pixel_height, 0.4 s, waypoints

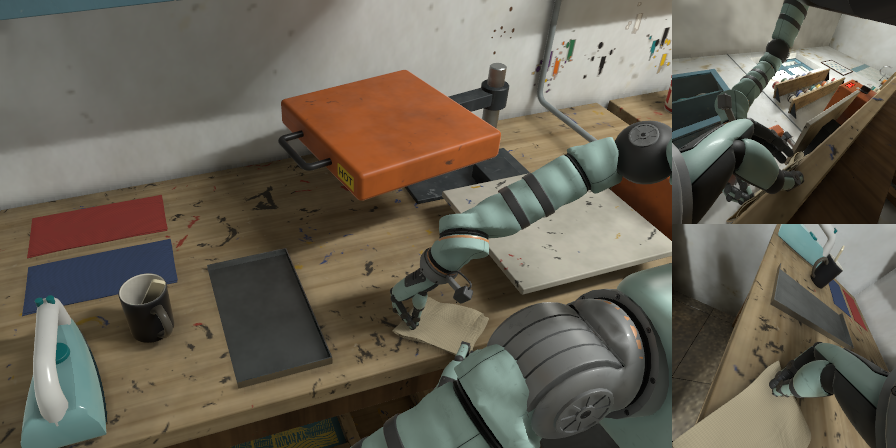R 128 810 766, 17 98 -4, -96 18 20, 0, tips 11 38 105, 19 41 105, 3 43 106. L 211 827 681, 38 50 78, -21 87 -45, 21, tips 13 -22 105, 18 -55 105, 3 -56 105. Camera 832, -1 61 79, 100 1 0

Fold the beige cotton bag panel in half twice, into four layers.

R412323016500500500500t504516494i498489496m501492497 L473353005500500500499t500498500i500500500m500500500
